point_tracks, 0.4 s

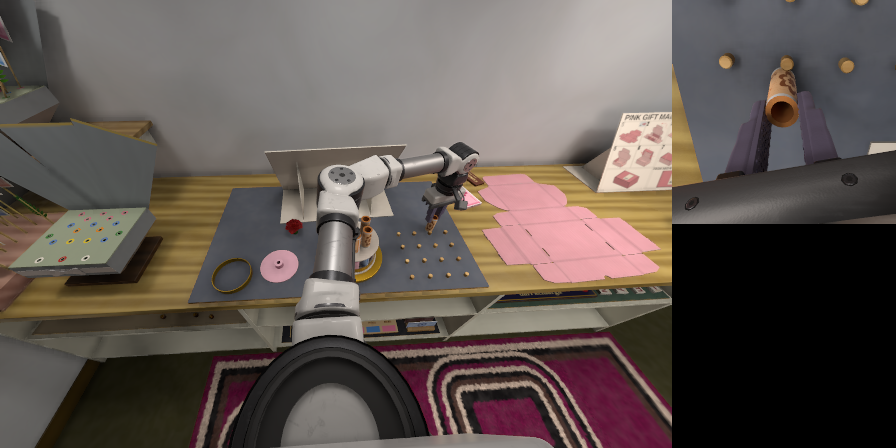R 327 -23 753, 0 67 74, -95 24 -21, 23. Base. Head -3 48. Camera 615, 0 -67 -74
0: (445.2, 188.2, 0.664)
1: (437.6, 214.7, 0.758)
2: (426.7, 217.7, 0.749)
base: (0.000, 0.000, 0.000)
head: (-0.052, 0.838)

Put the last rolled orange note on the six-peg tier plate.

0: (443.6, 175.1, 0.628)
1: (435.7, 204.8, 0.721)
2: (424.6, 207.4, 0.713)
